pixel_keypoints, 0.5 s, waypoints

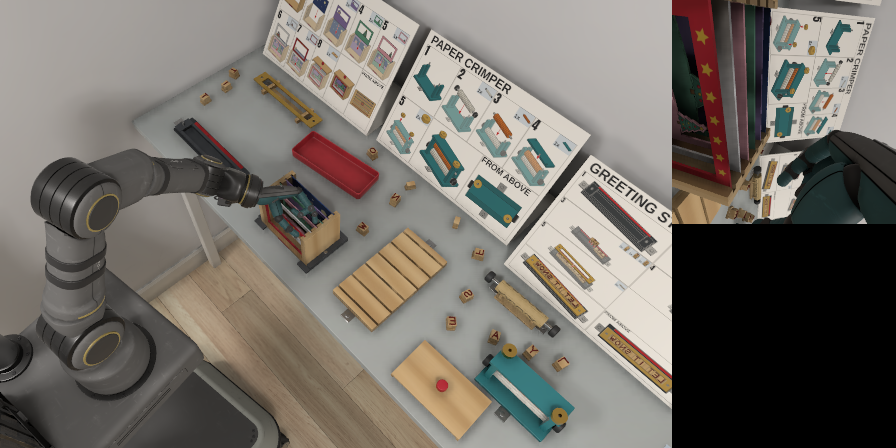R -63 3 1093, 53 82 22, 78 -58 26, 22, tips 13 16 104, 13 63 105, 6 37 62. Base. Camera 1079, 1 -53 -85

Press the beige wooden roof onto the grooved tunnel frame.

R518519427532614424554596425t500500500i500500500m500500500 B500500500
